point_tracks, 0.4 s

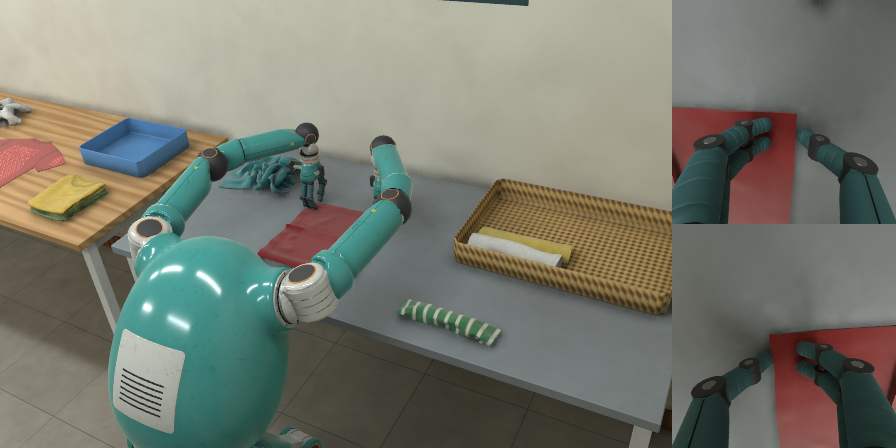R 151 -20 2019, 9 82 57, -50 53 -69, 27, tips 0 -23 146, 12 22 147, -12 22 147. L -62 -72 2131, 10 82 56, 49 -53 69, 28, tips 0 24 145, 12 -22 146, -12 -22 146. Base. Camera 1153, -10 -82 -56
0: (383.9, 181.9, 1.950)
1: (389.1, 212.0, 2.035)
2: (382.1, 220.3, 2.003)
3: (0.000, -0.023, 0.146)
4: (0.012, 0.022, 0.147)
5: (-0.012, 0.022, 0.147)
10: (310.5, 167.2, 2.063)
11: (319.1, 196.3, 2.148)
12: (311.3, 204.1, 2.114)
13: (0.000, 0.024, 0.145)
14: (0.012, -0.022, 0.146)
15: (-0.012, -0.022, 0.146)
base: (0.000, 0.000, 0.000)

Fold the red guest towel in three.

0: (384.1, 182.7, 1.953)
1: (388.4, 213.8, 2.033)
2: (383.3, 219.8, 2.009)
3: (0.000, -0.019, 0.145)
4: (0.012, 0.020, 0.146)
5: (-0.012, 0.019, 0.146)
10: (310.8, 168.0, 2.066)
11: (318.2, 198.1, 2.145)
12: (312.7, 203.7, 2.122)
13: (0.000, 0.019, 0.145)
14: (0.012, -0.019, 0.146)
15: (-0.012, -0.020, 0.146)
